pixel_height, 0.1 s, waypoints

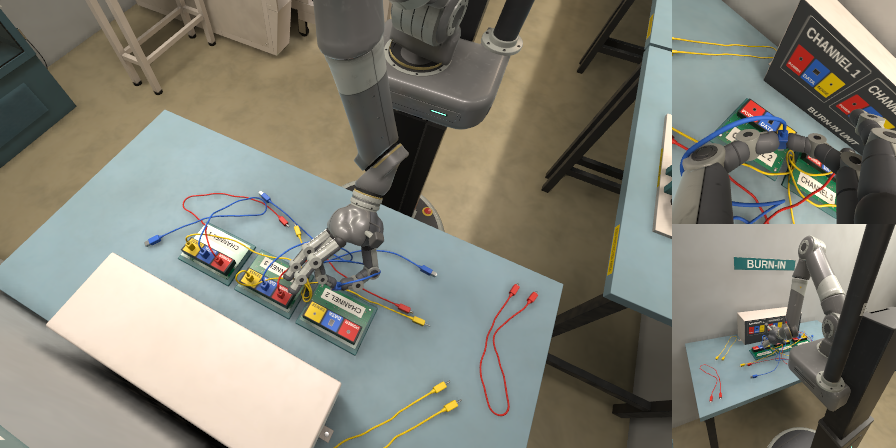R 9 717 250, -30 62 -72, -91 -40 4, 6, tips 0 -17 157, 30 94 176, 0 12 160, -30 95 176. Base. Camera 839, 1 87 49, 100 -1 0

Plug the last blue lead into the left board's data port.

R334285115480534485494t500515492m500477486r500499500 B500500500
